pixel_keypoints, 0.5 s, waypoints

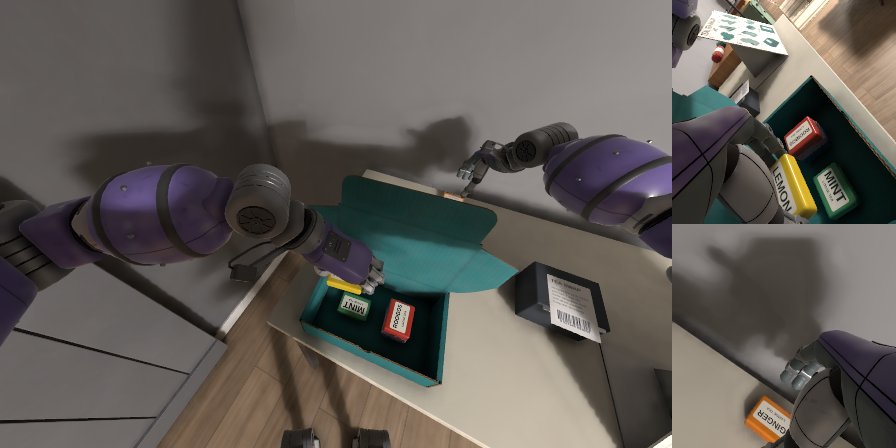R 361 -115 635, -20 58 79, 28 -74 61, 70, tips 15 4 124, 21 89 125, 4 89 125, -13 90 122. L 19 102 412, 7 47 88, -95 -25 21, 61, tips 15 -8 124, 21 -84 125, 4 -84 125, -13 -84 122. Base. Head 0 50. Camera 517, 0 -64 -77

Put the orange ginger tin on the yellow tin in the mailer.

R651389563619454558622425556t500500500i500500500m500500500r500500500 L518577540502593526535610533t500481498i500511499m500505499r500503500 B500500500
